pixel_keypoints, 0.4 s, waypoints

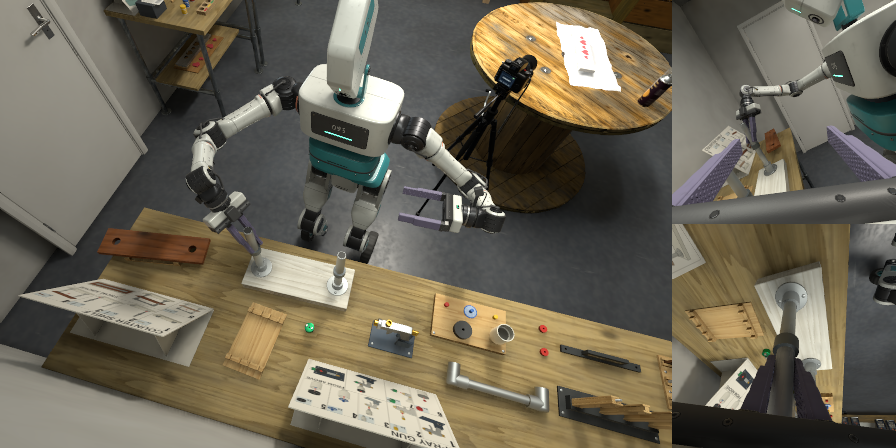R -256 67 1066, 42 72 55, 60 -68 42, 26. L 210 -63 1041, -97 -21 15, 24 -63 74, 128. Base. Camera 1194, 5 -50 -87

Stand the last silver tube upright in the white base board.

R396491508416535513421528502 L607480500
